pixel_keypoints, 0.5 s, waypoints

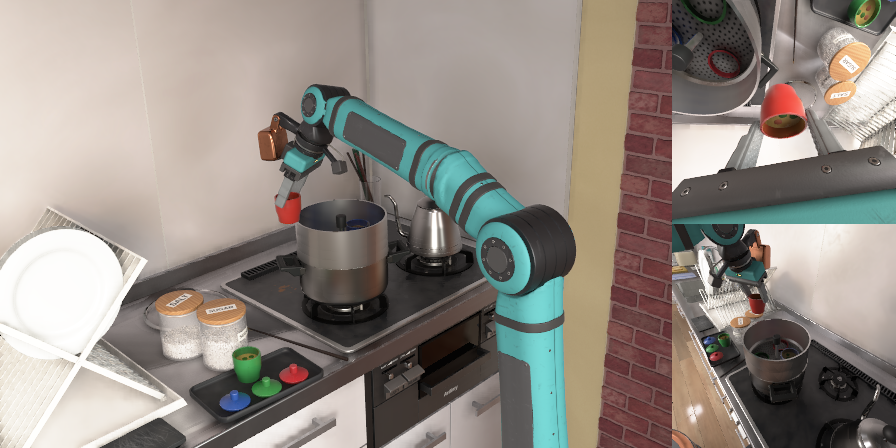R -102 -59 1649, -38 78 50, -40 35 -85, 56. Camera 1711, -5 -93 -37

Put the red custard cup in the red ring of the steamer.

R497367548483428543471441550
